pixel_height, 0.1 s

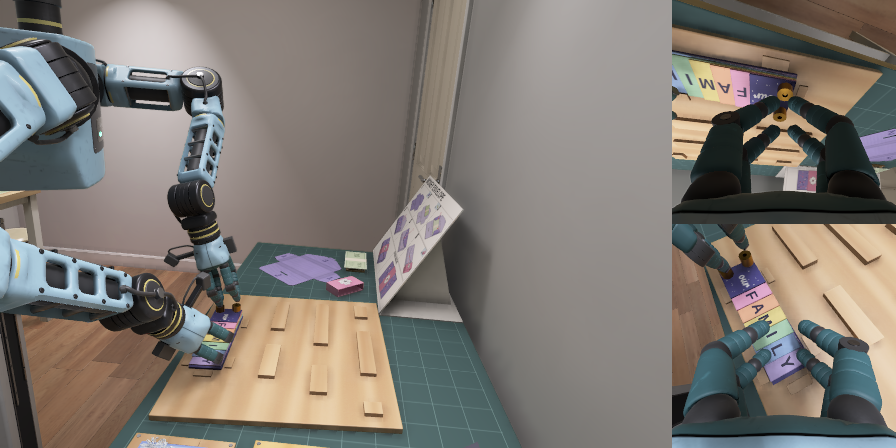R -193 436 654, 30 69 66, 89 5 -46, 29, tips 19 -22 131, 19 23 131, -19 22 131, -19 -23 131. L -201 413 796, 30 95 6, -20 0 98, 7, tips 18 12 131, 19 -12 131, -19 -12 131, -19 12 131. Base. Camera 481, 2 29 96, 100 -7 0

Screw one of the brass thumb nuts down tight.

R212345040500500500501i500500500m500504501r500498501 L226293066500432499501t500500500i500499500m500500500r500500500 B500500500
